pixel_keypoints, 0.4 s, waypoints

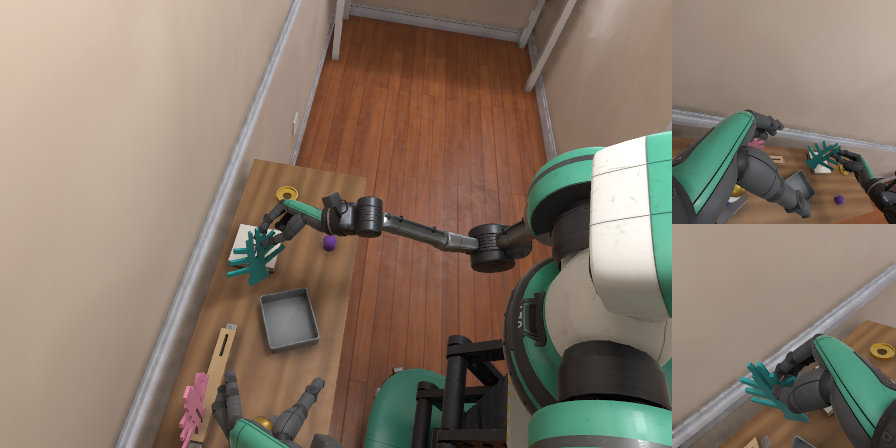R -145 30 970, -77 63 13, -50 -72 49, 1, tips 15 38 124, 24 53 126, 6 54 125, -10 40 59, -20 38 54. L -83 211 634, 7 -43 90, 100 3 -7, 96, tips 15 12 123, 21 -106 124, 4 -106 125, -13 -107 122, -28 -104 102. Camera 1016, 9 -60 -80

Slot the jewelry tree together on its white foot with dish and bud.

R478452519429486545428478543t502515494i498492497m500493497r500500500l500500500 L416853501
